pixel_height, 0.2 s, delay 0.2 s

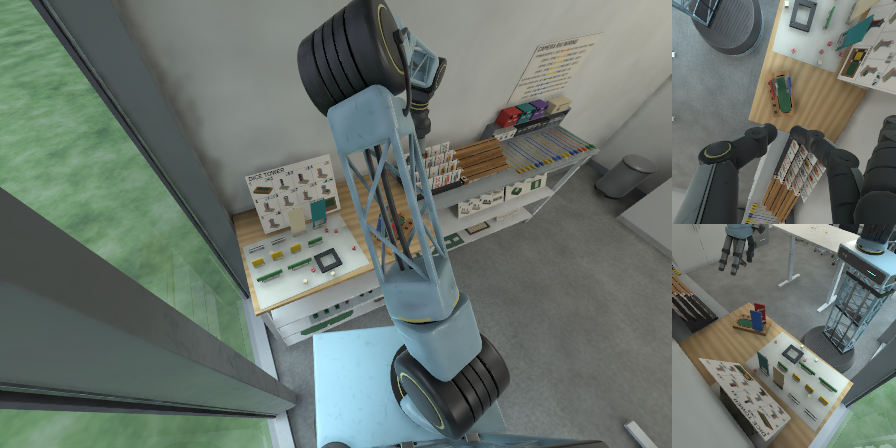R 243 588 746, 0 100 0, -64 0 77, 16, tips 0 -21 176, 30 125 157, 0 18 178, -30 125 157. Camera 1086, 0 80 60, 100 0 0

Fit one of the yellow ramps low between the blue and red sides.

R393163473495503508512t500494500i500499501m500506500r500499501
